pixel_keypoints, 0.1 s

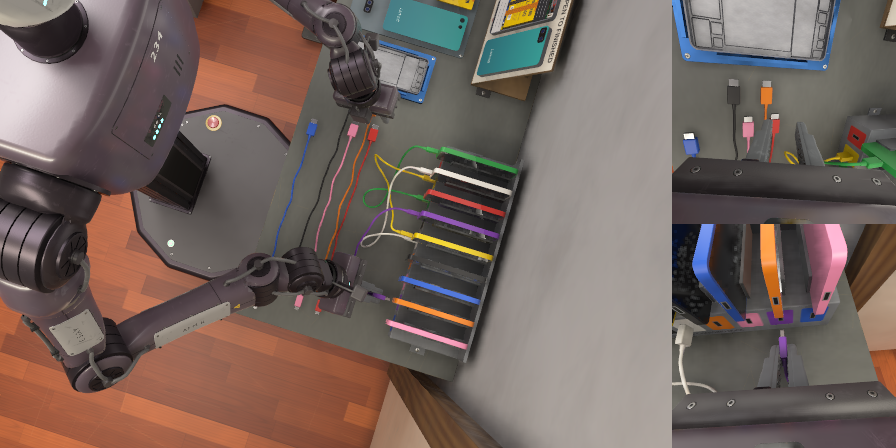R 75 139 1291, 64 28 71, -30 95 -10, 8. L 80 -215 1294, 26 18 95, 92 27 -30, 28. Base. Camera 1334, 0 -10 -99

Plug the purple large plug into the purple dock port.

R498584500538597500536611500 L529305506551343507528334506 B500500500
